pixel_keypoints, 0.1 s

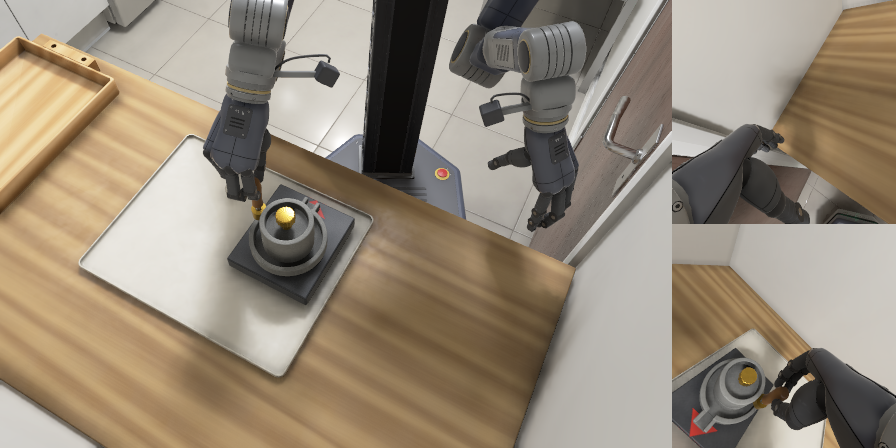R -122 -59 811, -2 51 86, -31 82 -49, 13, tips 16 31 124, 24 60 125, 6 59 125, -10 43 56, -22 41 51. L 283 -48 862, -18 35 92, -51 -83 22, 96, tips 15 11 123, 21 -104 125, 4 -104 126, -13 -105 122, -28 -103 103. Base. Camera 834, 1 -50 -87

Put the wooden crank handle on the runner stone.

R407365507420436502415451510t501515496i499493497m499492497r500500500l501499501 L719402500656409500698499500t500499501i500500500m500500500r500500500l500500500 B500500500
